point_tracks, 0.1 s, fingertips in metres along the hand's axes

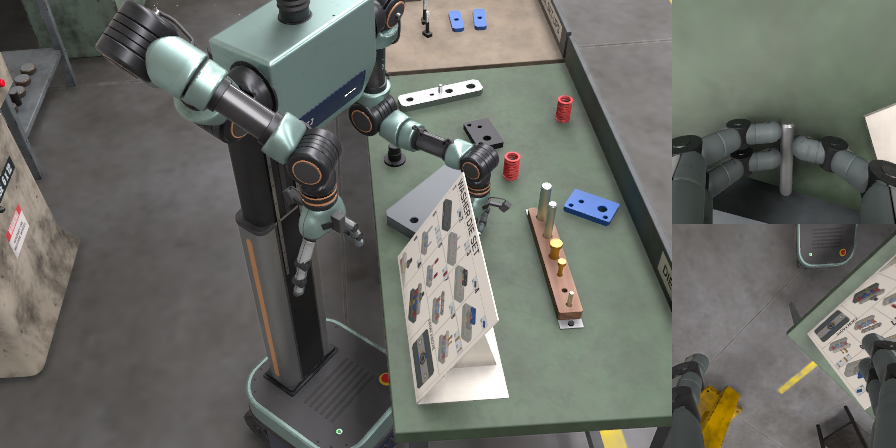R -15 65 1364, 7 71 70, 64 -57 51, 126, tips 0 -75 146, 12 74 147, -12 74 147. L 351 24 1992, 7 71 70, -43 65 -62, 7, tips 0 15 129, 12 -10 130, -12 -9 130. Base. Camera 2358, -7 -71 -70
0: (320.1, 210.8, 1.280)
1: (298.2, 286.2, 1.326)
2: (352.5, 236.0, 1.401)
3 thumb: (0.000, -0.075, 0.146)
4 index: (0.012, 0.074, 0.147)
5 middle: (-0.012, 0.074, 0.147)
10: (475.8, 197.8, 1.909)
11: (471.6, 236.1, 1.984)
12: (475.0, 229.1, 2.001)
13 thumb: (0.000, 0.015, 0.129)
14 index: (0.012, -0.010, 0.130)
15 middle: (-0.012, -0.009, 0.130)
base: (0.000, 0.000, 0.000)

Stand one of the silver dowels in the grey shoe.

10: (476.6, 195.6, 1.902)
11: (472.8, 233.1, 1.979)
12: (475.4, 227.9, 1.992)
13 thumb: (0.000, 0.010, 0.127)
14 index: (0.012, -0.007, 0.129)
15 middle: (-0.012, -0.007, 0.129)
